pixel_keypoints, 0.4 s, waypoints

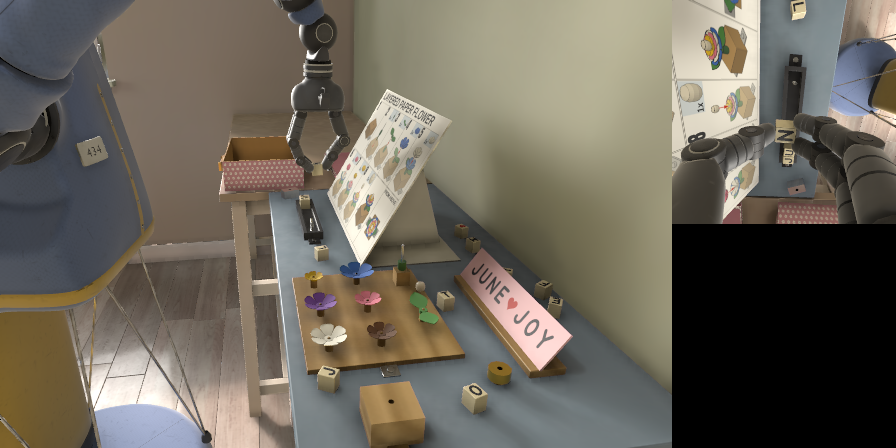R -41 -138 1087, -2 93 38, -99 4 -16, 18, tips 0 -20 176, 15 20 178, -15 20 178. Camera 1235, 0 -93 -38

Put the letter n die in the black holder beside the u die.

R470357580475433576465433578t500505499i500497499m500495498
